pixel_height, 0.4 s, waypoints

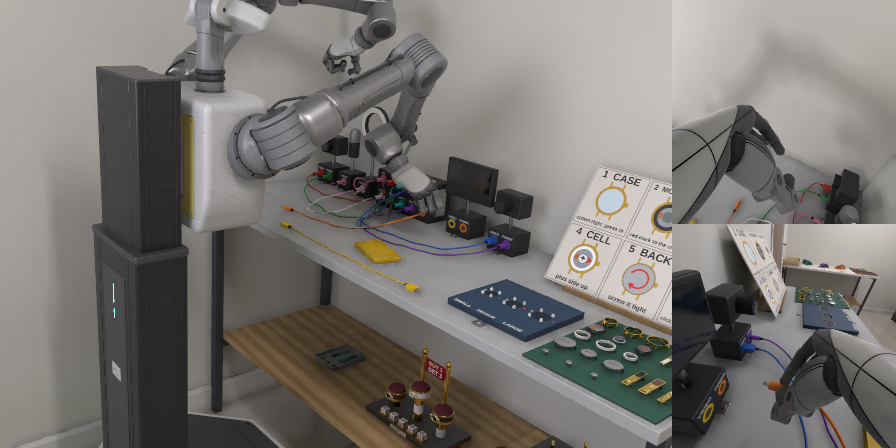R 292 570 1830, 42 88 22, 47 0 -88, 0, tips 18 40 122, 19 60 123, 7 49 68, -11 47 60. L 35 259 2157, 6 81 58, 99 0 -10, 16, tips 16 -28 123, 18 -74 124, 7 -47 80, -11 -43 71. Base. Camera 655, 2 32 95, 100 -6 0

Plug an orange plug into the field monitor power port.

R445226044499483501500t505534479i508469476m500500500r500500500 L342072396500500500499t501500500i500501500m500500500r500500500 B500500500
